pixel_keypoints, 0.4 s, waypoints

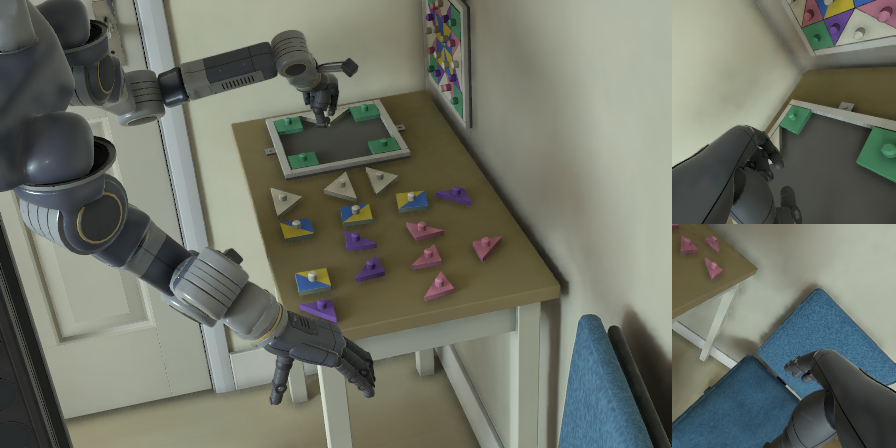R -21 215 1360, 9 84 54, 97 -19 13, 96, tips 15 -12 123, 21 106 124, 4 106 125, -13 107 122, -28 104 102. L -15 -209 2095, 10 81 58, -27 58 -77, 12, tips 18 -28 106, 18 -66 108, 6 -43 74, -10 -40 66, -21 -39 60. Base. Camera 1001, -9 -84 -54

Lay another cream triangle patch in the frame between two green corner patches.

R474634500440755500525727500 L494323432497413433505398435t500500500i500500500m500500500r500500500l500500499
